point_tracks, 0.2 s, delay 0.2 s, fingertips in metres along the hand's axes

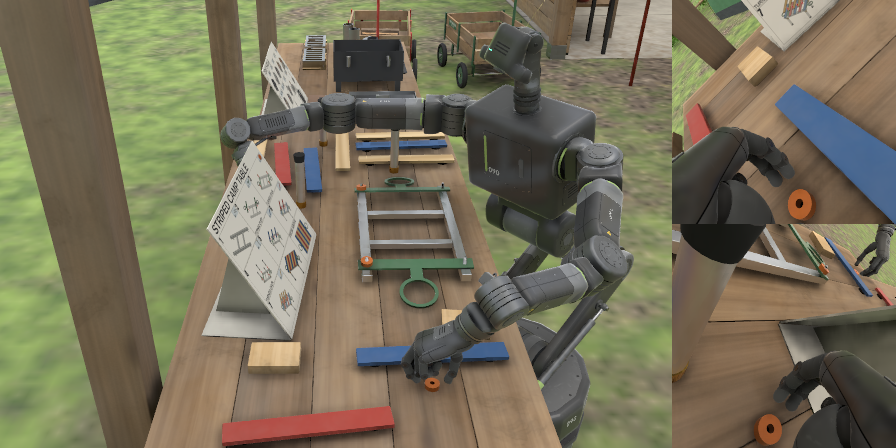R -185 -38 1821, 2 86 50, 64 38 -67, 42, tips 15 18 124, 24 75 125, 6 75 125, -10 41 66, -22 39 59. L 182 284 1262, 1 86 51, 98 8 -16, 42, tips 15 -19 124, 24 -75 125, 7 -75 125, -10 -41 66, -22 -39 59. Base. Camera 1717, -1 -86 -51
0: (263.4, 169.0, 1.760)
1: (260.0, 205.0, 1.841)
2: (273.2, 213.4, 1.800)
3 thumb: (0.015, 0.018, 0.124)
4 index: (0.024, 0.075, 0.125)
5 middle: (0.006, 0.075, 0.125)
6 ring: (-0.010, 0.041, 0.066)
7 little: (-0.022, 0.039, 0.059)
10: (435.7, 324.0, 1.201)
11: (448.3, 376.1, 1.257)
12: (415.3, 372.4, 1.267)
13 thumb: (0.015, -0.019, 0.124)
14 index: (0.024, -0.075, 0.125)
15 middle: (0.007, -0.075, 0.125)
16 ring: (-0.010, -0.041, 0.066)
17 little: (-0.022, -0.039, 0.059)
base: (0.000, 0.000, 0.000)

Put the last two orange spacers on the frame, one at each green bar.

0: (263.8, 174.0, 1.767)
1: (262.2, 210.6, 1.842)
2: (271.5, 216.6, 1.814)
3 thumb: (0.015, 0.029, 0.124)
4 index: (0.024, 0.064, 0.125)
5 middle: (0.006, 0.064, 0.125)
7 little: (-0.021, 0.039, 0.059)
10: (436.0, 329.7, 1.210)
11: (443.2, 380.9, 1.267)
12: (420.2, 378.2, 1.274)
13 thumb: (0.015, -0.029, 0.124)
14 index: (0.024, -0.064, 0.125)
15 middle: (0.007, -0.064, 0.125)
17 little: (-0.021, -0.039, 0.059)
